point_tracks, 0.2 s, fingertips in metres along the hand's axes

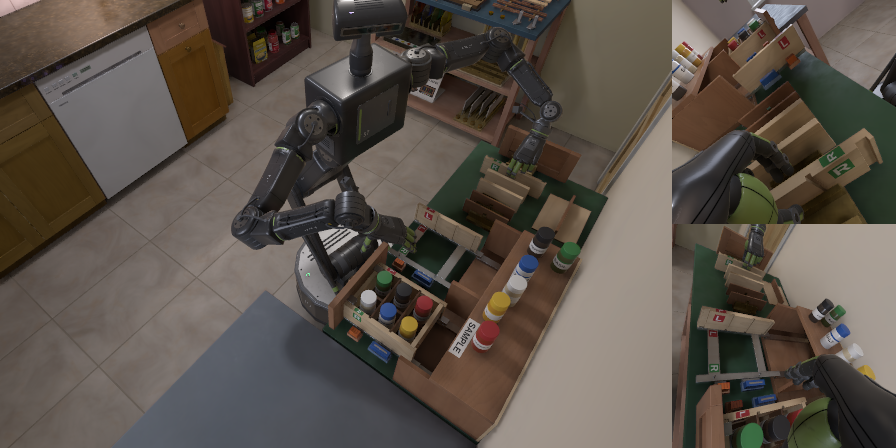R 131 55 1152, 1 60 80, 98 -18 13, 96, tips 15 -12 123, 21 106 124, 4 106 125, -13 107 122, -28 104 102. L 629 -190 1565, 0 61 79, 60 -63 49, 32, tips 15 -23 124, 24 -70 126, 6 -71 125, -10 -40 66, -21 -39 60. Base. Camera 1213, -1 -61 -79
0: (389.6, 215.4, 1.057)
1: (363.7, 248.2, 1.145)
2: (406.8, 240.0, 1.160)
3 thumb: (0.015, -0.012, 0.123)
4 index: (0.021, 0.106, 0.124)
5 middle: (0.004, 0.106, 0.125)
6 ring: (-0.013, 0.107, 0.122)
7 little: (-0.028, 0.104, 0.102)
10: (525.5, 143.5, 1.469)
11: (516.9, 164.9, 1.577)
12: (510.9, 173.4, 1.552)
13 thumb: (0.015, -0.023, 0.124)
14 index: (0.024, -0.070, 0.126)
15 middle: (0.006, -0.071, 0.125)
16 ring: (-0.010, -0.040, 0.066)
17 little: (-0.021, -0.039, 0.060)
base: (0.000, 0.000, 0.000)

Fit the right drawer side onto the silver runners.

0: (389.6, 215.6, 1.057)
1: (363.7, 248.3, 1.145)
2: (406.8, 240.1, 1.160)
10: (525.1, 144.5, 1.473)
11: (516.5, 165.7, 1.581)
12: (510.5, 174.2, 1.555)
14 index: (0.023, -0.070, 0.126)
